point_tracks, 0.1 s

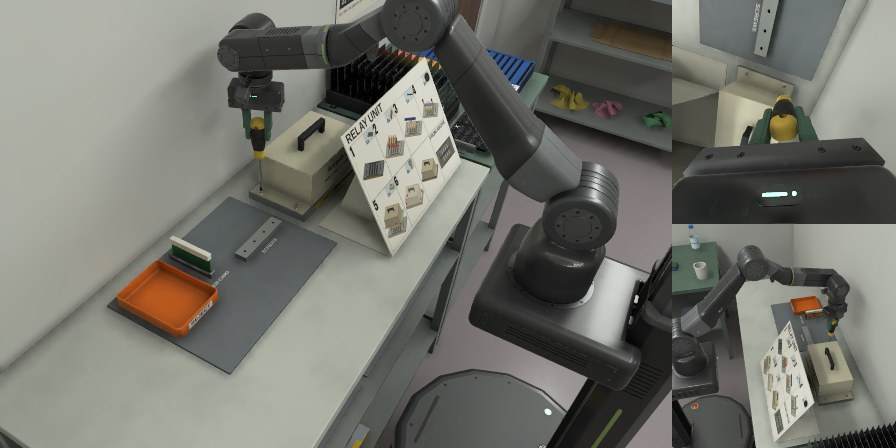R -171 -199 1297, -5 74 67, -99 -11 5, 31. Base. Camera 934, 5 -74 -68
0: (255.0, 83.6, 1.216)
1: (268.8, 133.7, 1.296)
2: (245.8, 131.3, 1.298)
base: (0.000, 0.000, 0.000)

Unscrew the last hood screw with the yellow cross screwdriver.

0: (255.5, 84.0, 1.217)
1: (267.2, 131.4, 1.304)
2: (248.4, 134.1, 1.292)
